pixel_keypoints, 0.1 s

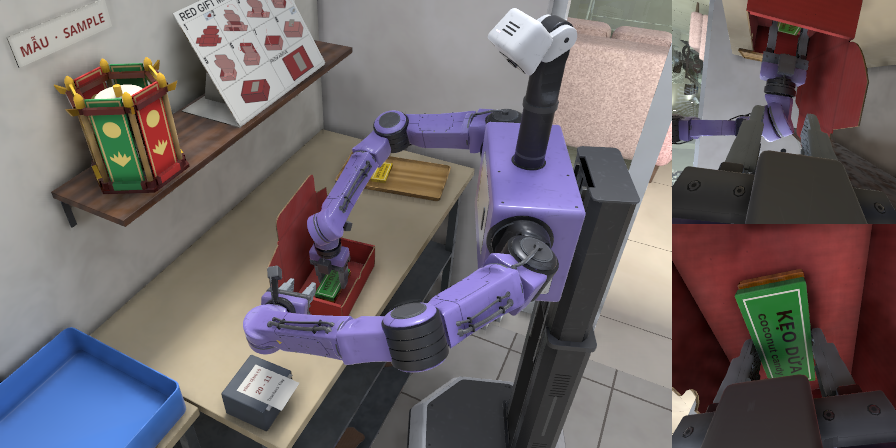R -8 150 1585, 9 69 72, -93 -21 31, 54. L -79 145 1319, 28 -28 92, -96 -16 24, 41. Base. Camera 1947, -3 -78 -63

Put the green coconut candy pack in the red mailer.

R492538500512587499482575502 L445627500 B500500500
